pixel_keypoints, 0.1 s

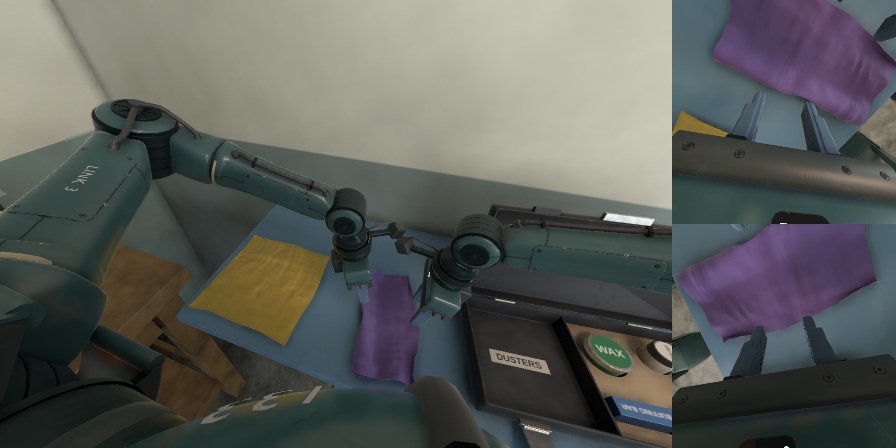R 166 170 486, -17 70 69, 34 -62 71, 44. L 56 135 522, 19 74 65, 4 65 -76, 44. Base. Head 20 41. Camera 530, 0 -75 -66

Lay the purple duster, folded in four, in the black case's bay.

R606565530578637521577596522 L517543484525620481526582482 B500500500 E499500
